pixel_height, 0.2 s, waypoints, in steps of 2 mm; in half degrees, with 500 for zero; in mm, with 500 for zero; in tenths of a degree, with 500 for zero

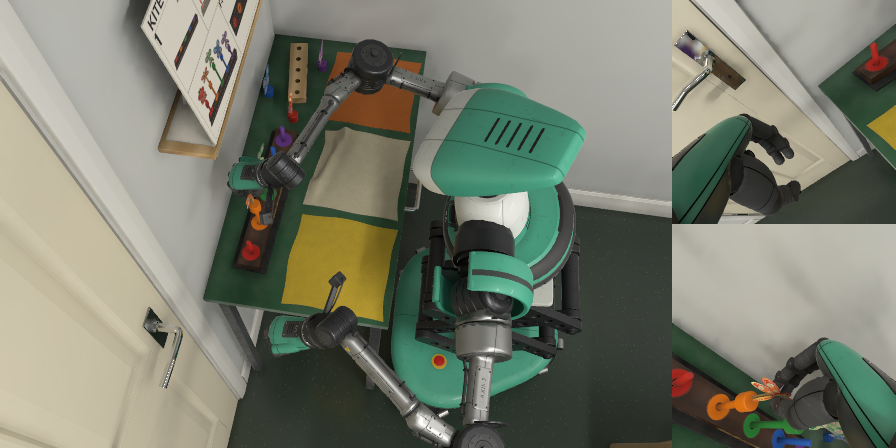R -230 1342 756, 1 97 23, -97 -5 24, 3, tips 15 36 124, 24 54 126, 7 55 126, -10 42 58, -21 41 52. L -125 1360 407, 0 100 0, 98 0 -20, 26, tips 15 -26 124, 24 -67 126, 7 -67 125, -10 -41 66, -21 -39 60. Base. Camera 2293, -2 89 45, 100 2 0

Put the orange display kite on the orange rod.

R250191475502502502497t502509497i499495498m500496498r500500500l501499501 L290338466500500500499t500500500i501500500m500500500r500500500l500500500
